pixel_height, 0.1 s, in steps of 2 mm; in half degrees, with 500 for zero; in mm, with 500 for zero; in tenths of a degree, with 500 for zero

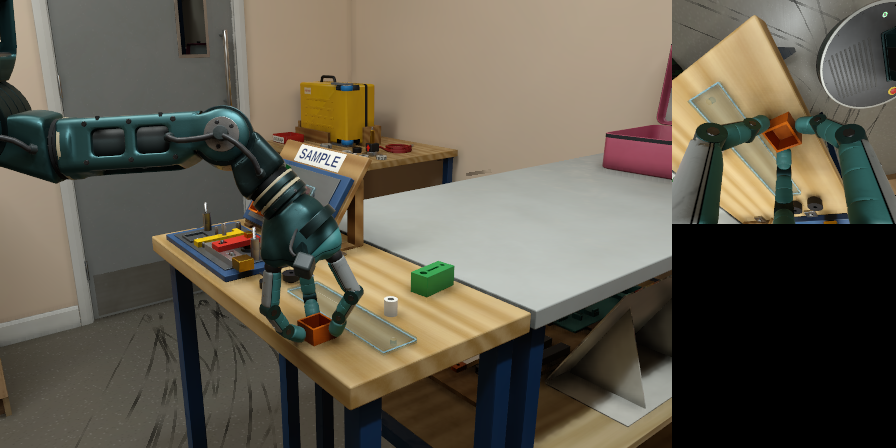R -31 320 643, 12 99 9, -92 8 40, 36, tips 0 -27 152, 20 12 151, -24 14 152. Base. Camera 1192, 0 29 96, 100 1 0

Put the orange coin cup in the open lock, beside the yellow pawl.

R313320436500500500483t500507498i494497498m508496497 B500500500
